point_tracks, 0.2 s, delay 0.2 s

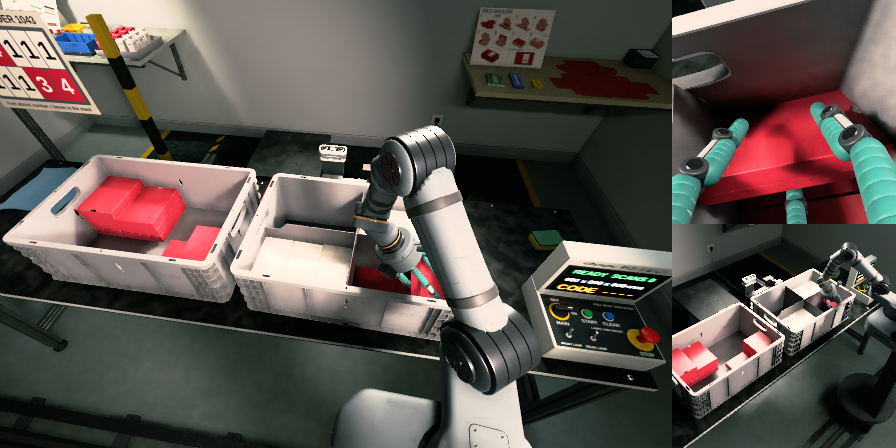R 250 165 835, 58 61 54, 25 50 -83, 75. Base. Head 10 49. Camera 871, 0 -66 -75
0: (406.4, 259.4, 0.770)
1: (418.1, 272.1, 0.874)
2: (435.3, 295.1, 0.796)
base: (0.000, 0.000, 0.000)
head: (0.175, 0.848)

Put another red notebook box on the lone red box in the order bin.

0: (407.0, 259.2, 0.770)
1: (422.0, 277.0, 0.856)
2: (431.2, 289.2, 0.815)
